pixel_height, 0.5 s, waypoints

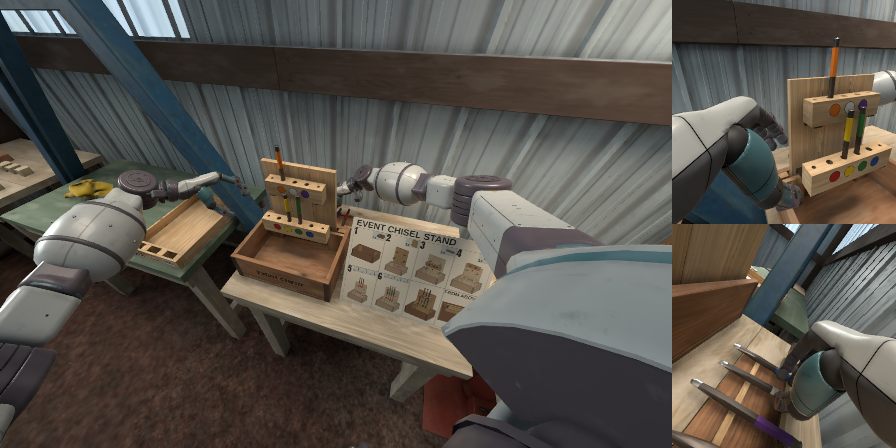R -41 678 813, -25 97 9, -92 -26 29, 18, tips 21 39 153, 30 77 155, 5 77 155. L -337 475 601, 63 77 5, -37 36 -86, 69, tips 21 -13 153, 30 -102 154, 6 -103 154. Base. Head -32 44. Camera 735, 0 69 72, 100 0 0

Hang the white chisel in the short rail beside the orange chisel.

R325211036500499499499t500500500 L236201259500500500501t500500500i500500500m500499500 B500500500
